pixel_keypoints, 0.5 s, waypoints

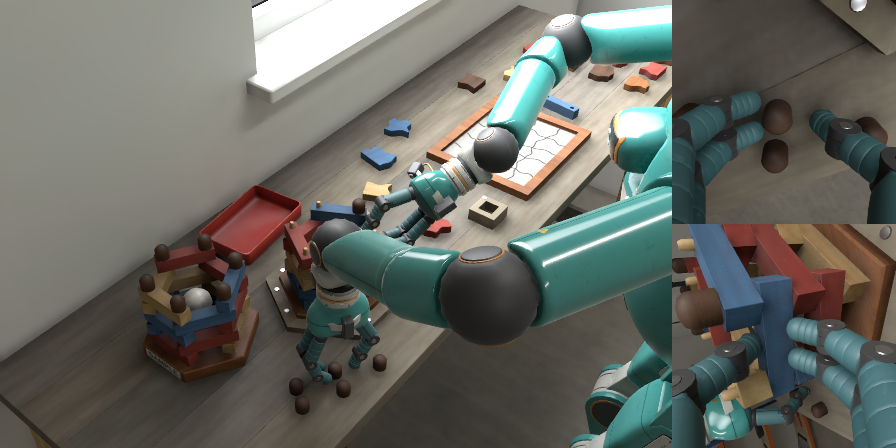R 62 19 1252, -81 58 8, 46 54 70, 15, tips 0 -23 146, 12 10 144, -12 10 144. L 3 209 1153, 0 77 64, 93 -23 28, 32, tips 0 26 145, 12 -24 147, -12 -22 147. Base. Camera 924, 0 -76 -65

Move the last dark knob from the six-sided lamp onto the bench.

R590462505529523511534533502t500512497i500500501m500500501 L503507459517596461487609462t500496501i500502500m500501500 B500500500
